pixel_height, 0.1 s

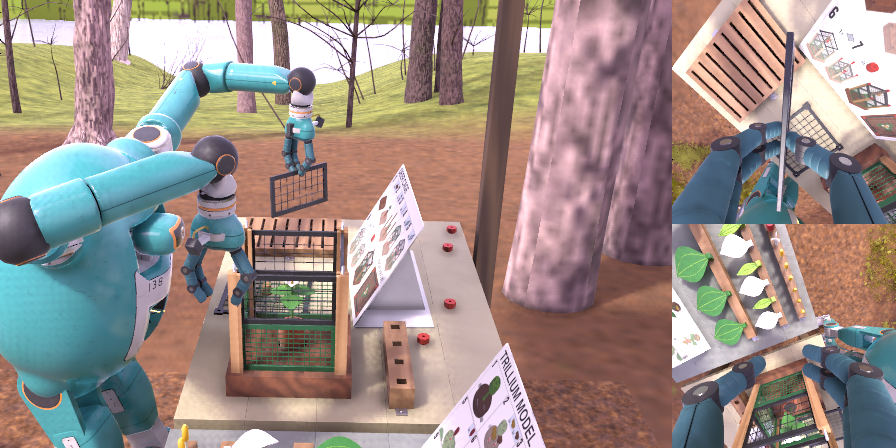R -179 630 1135, 0 100 0, -94 0 34, 40, tips 0 -29 145, 12 28 146, -12 28 147. L -83 698 1930, -2 100 1, 70 2 -71, 0, tips 0 8 145, 12 -8 146, -12 -8 146. Base. Camera 974, 1 40 92, 100 -2 0

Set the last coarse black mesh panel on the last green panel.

R219293345500500500499t500500500i500499500m500500500 L293167303498536499500t500475485i500521489m500519490 B500500500
